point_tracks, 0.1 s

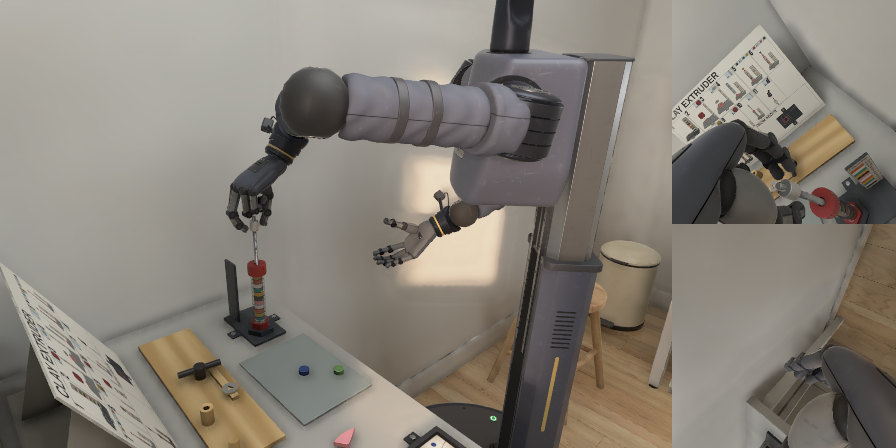R 124 39 1338, -97 -2 -25, -17 78 60, 96, tips 15 -12 123, 21 106 124, 4 106 125, -13 107 122, -28 104 102. L -166 -4 1006, -1 92 39, 82 -22 53, 29, tips 15 -25 125, 24 -69 125, 6 -69 125, -10 -40 66, -22 -39 59. Base. Camera 638, 0 -93 -38
0: (423.3, 238.4, 1.368)
1: (386.7, 220.7, 1.303)
2: (376.6, 253.9, 1.373)
3: (0.015, -0.012, 0.123)
4: (0.021, 0.106, 0.124)
5: (0.004, 0.106, 0.125)
6: (-0.013, 0.107, 0.122)
7: (-0.028, 0.104, 0.102)
10: (248.2, 162.5, 0.960)
11: (263.0, 218.2, 1.019)
12: (240.6, 223.4, 0.993)
13: (0.015, -0.025, 0.125)
14: (0.024, -0.069, 0.125)
15: (0.006, -0.069, 0.125)
16: (-0.010, -0.040, 0.066)
17: (-0.022, -0.039, 0.059)
base: (0.000, 0.000, 0.000)

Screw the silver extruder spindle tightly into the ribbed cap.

0: (423.5, 238.3, 1.367)
1: (386.9, 220.6, 1.302)
2: (376.8, 253.9, 1.372)
10: (248.2, 163.0, 0.960)
11: (263.1, 218.6, 1.019)
12: (240.9, 224.1, 0.992)
17: (-0.022, -0.039, 0.060)
